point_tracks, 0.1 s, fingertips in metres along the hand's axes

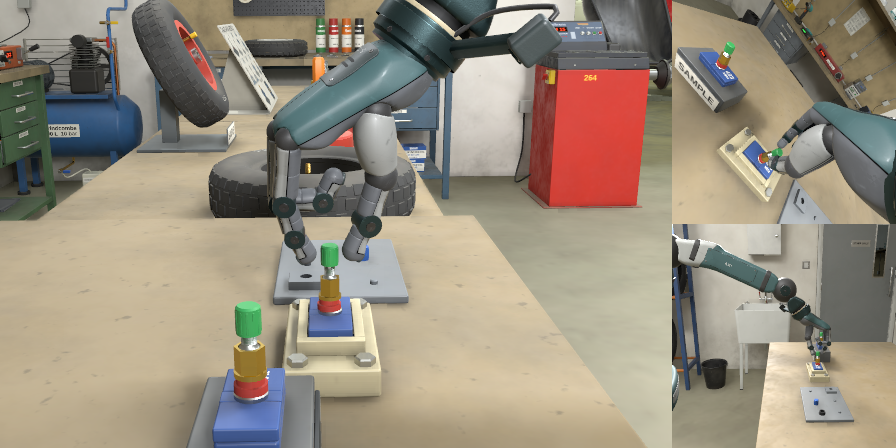R -5 13 531, -2 94 33, -99 4 -16, 8, tips 15 30 125, 15 62 126, 7 43 75. Camera 240, -1 -96 -26
0: (330.3, 66.2, 0.491)
1: (347.6, 241.4, 0.533)
2: (307.5, 243.2, 0.529)
3 thumb: (0.015, 0.030, 0.125)
4 index: (0.015, 0.062, 0.126)
5 middle: (0.007, 0.043, 0.075)

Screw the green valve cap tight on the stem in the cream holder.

0: (367.7, 81.9, 0.464)
1: (346.9, 239.5, 0.536)
2: (311.5, 245.3, 0.522)
4 index: (0.015, 0.063, 0.126)
5 middle: (0.007, 0.043, 0.074)
